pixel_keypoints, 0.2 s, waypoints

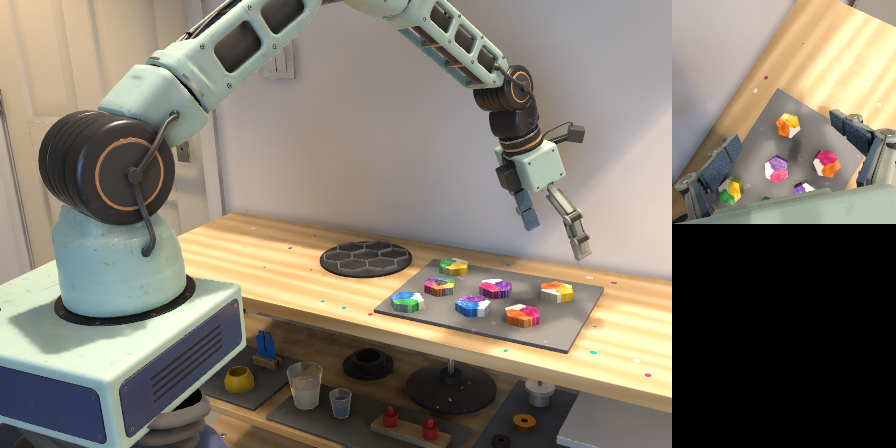R 364 28 1182, 41 82 39, 27 30 -91, 138. Camera 531, -5 -95 -32

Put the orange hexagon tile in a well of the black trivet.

R697433500
